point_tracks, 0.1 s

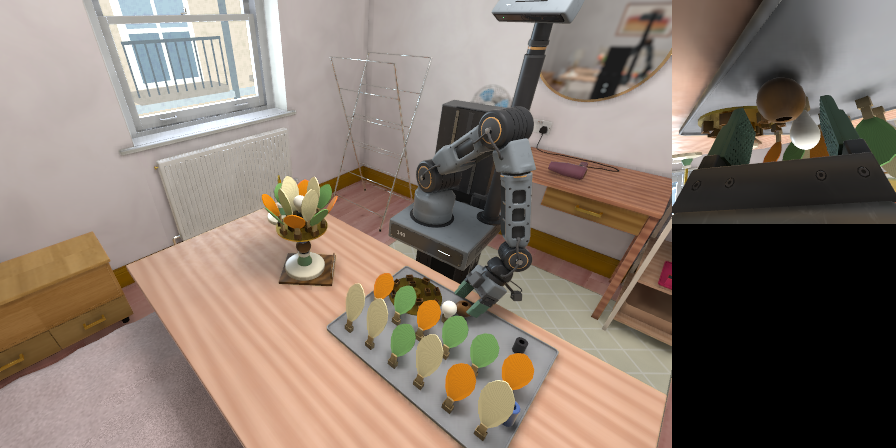R 386 229 965, -53 76 38, 11 50 -86, 70. Base. Camera 1573, -1 -84 -54
0: (495.7, 272.2, 0.920)
1: (460.0, 290.7, 1.004)
2: (473.9, 312.4, 0.927)
base: (0.000, 0.000, 0.000)

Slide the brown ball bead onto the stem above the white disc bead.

0: (494.1, 277.1, 0.930)
1: (459.2, 295.6, 1.011)
2: (472.0, 316.0, 0.939)
